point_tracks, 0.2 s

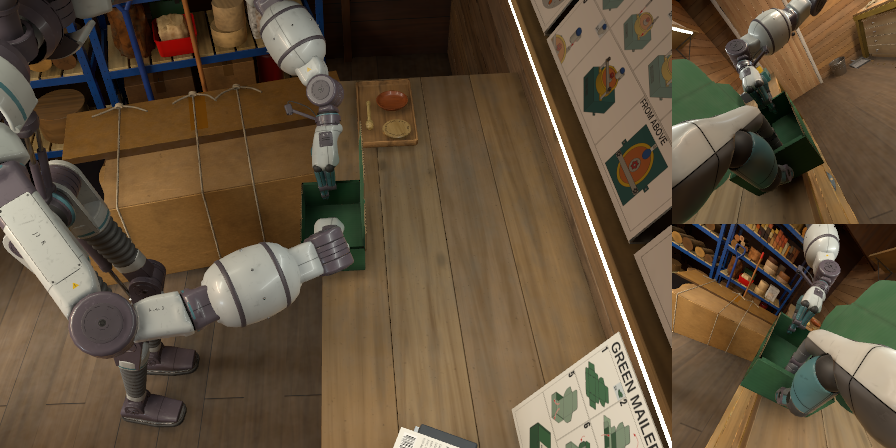R -14 81 1615, 8 55 83, 4 -83 55, 0, tips 22 47 152, 26 70 153, 9 56 78. L -26 -87 1771, 7 80 60, -6 -60 80, 0, tips 21 -44 153, 24 -72 153, 9 -57 78. Base. Camera 1278, -5 -68 -73
0: (324.5, 229.5, 1.515)
1: (328.9, 260.7, 1.609)
2: (329.2, 253.4, 1.620)
3: (0.022, 0.047, 0.152)
4: (0.026, 0.070, 0.153)
5: (0.009, 0.056, 0.078)
10: (321.3, 149.9, 1.699)
11: (324.9, 187.5, 1.779)
12: (325.3, 191.8, 1.762)
13: (0.021, -0.044, 0.153)
14: (0.024, -0.072, 0.153)
15: (0.009, -0.057, 0.078)
base: (0.000, 0.000, 0.000)

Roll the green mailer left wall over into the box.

0: (325.1, 230.3, 1.517)
1: (329.2, 261.3, 1.611)
2: (329.6, 254.0, 1.622)
3: (0.026, 0.076, 0.139)
4: (0.029, 0.044, 0.141)
5: (0.009, 0.055, 0.080)
10: (321.4, 148.5, 1.698)
11: (324.9, 186.3, 1.778)
12: (325.2, 190.9, 1.760)
13: (0.021, -0.042, 0.153)
14: (0.024, -0.073, 0.153)
